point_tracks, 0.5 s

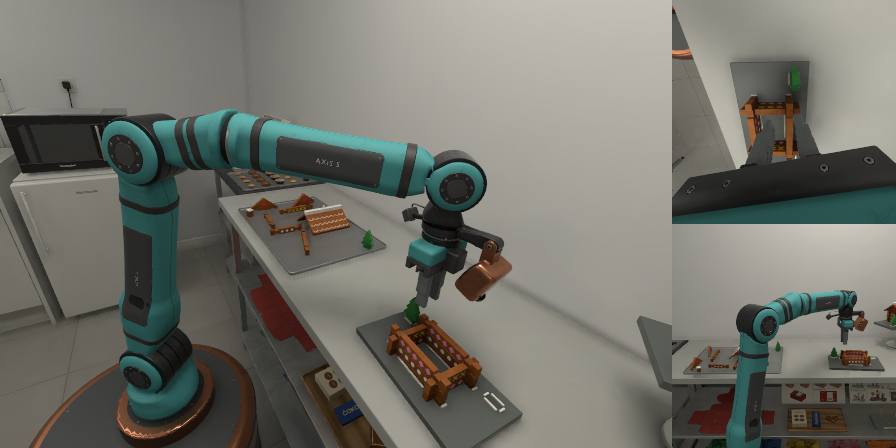R 172 135 566, -5 91 42, 78 -23 59, 27. Camera 473, 5 -91 -42
0: (439.4, 238.0, 0.516)
1: (419.2, 299.6, 0.552)
2: (434.4, 290.3, 0.580)

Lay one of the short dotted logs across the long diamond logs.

0: (381.2, 211.3, 0.619)
1: (370.3, 266.0, 0.651)
2: (379.5, 256.5, 0.689)
